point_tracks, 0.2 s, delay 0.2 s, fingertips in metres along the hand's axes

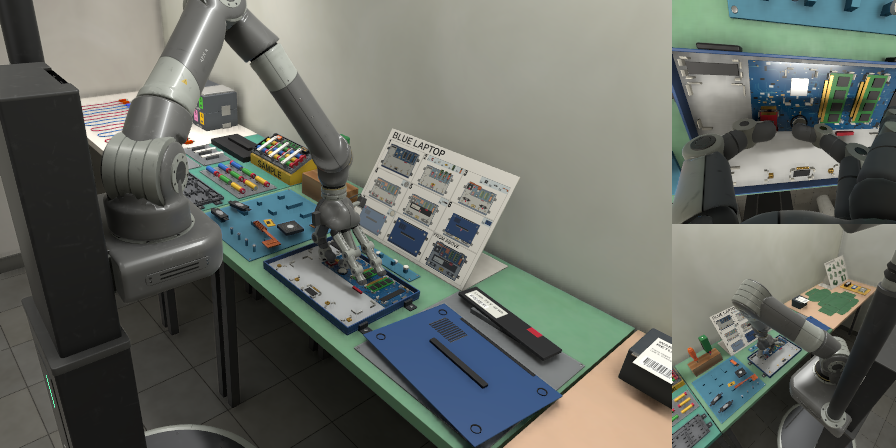R 2 97 1335, 4 92 39, 64 27 -71, 19, tips 0 -22 158, 30 125 157, 0 20 160, -30 124 157. Base. Camera 737, 5 -88 -47
0: (334.1, 217.3, 1.289)
1: (331.0, 259.5, 1.349)
2: (341.1, 264.7, 1.322)
3 thumb: (0.000, -0.022, 0.158)
4 index: (0.030, 0.125, 0.157)
5 middle: (0.000, 0.020, 0.160)
6 ring: (-0.030, 0.124, 0.157)
base: (0.000, 0.000, 0.000)

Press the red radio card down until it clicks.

0: (334.1, 220.4, 1.293)
1: (331.3, 262.8, 1.352)
2: (341.3, 267.7, 1.324)
